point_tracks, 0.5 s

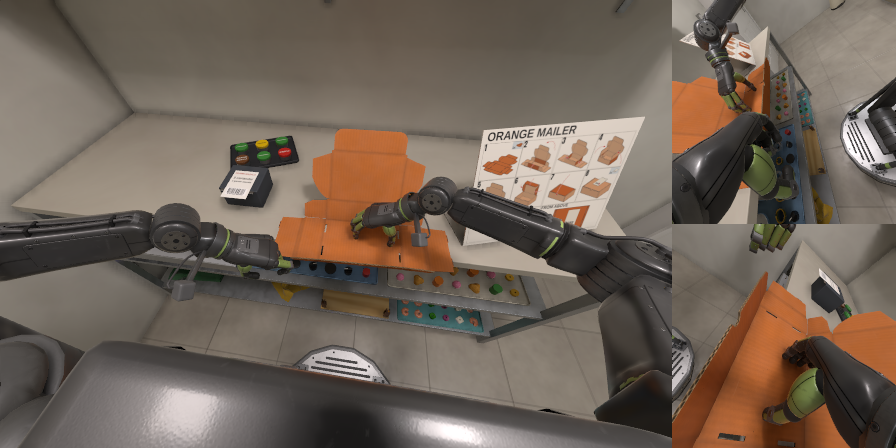R 103 41 630, -1 58 82, -95 -25 17, 80, tips 16 -2 124, 20 93 126, 3 93 125, -13 95 122, -28 96 107. L -156 121 527, 0 60 80, -99 13 -9, 24, tips 16 -20 107, 17 -74 108, 6 -43 74, -10 -40 66, -22 -39 60. Base. Head 8 54. Camera 1407, 0 -59 -80
0: (378.7, 210.9, 0.532)
1: (389.4, 242.2, 0.621)
2: (354.3, 233.0, 0.638)
3: (0.016, -0.002, 0.124)
4: (0.020, 0.093, 0.126)
5: (0.003, 0.093, 0.125)
6: (-0.013, 0.095, 0.122)
7: (-0.028, 0.096, 0.107)
10: (253.7, 248.7, 0.431)
11: (259.2, 275.8, 0.525)
12: (278.1, 273.0, 0.529)
13: (0.016, -0.020, 0.107)
14: (0.017, -0.074, 0.108)
15: (0.006, -0.043, 0.074)
16: (-0.010, -0.040, 0.066)
17: (-0.022, -0.039, 0.060)
base: (0.000, 0.000, 0.000)
head: (0.141, 0.935)

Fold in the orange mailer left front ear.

0: (378.2, 215.9, 0.543)
1: (389.1, 246.1, 0.631)
2: (355.1, 237.6, 0.648)
3: (0.015, 0.000, 0.124)
4: (0.021, 0.094, 0.126)
5: (0.004, 0.093, 0.125)
7: (-0.027, 0.096, 0.107)
10: (254.7, 248.0, 0.433)
11: (260.0, 275.2, 0.527)
12: (278.8, 272.4, 0.531)
14: (0.016, -0.073, 0.108)
15: (0.006, -0.043, 0.075)
16: (-0.010, -0.040, 0.067)
17: (-0.021, -0.039, 0.059)
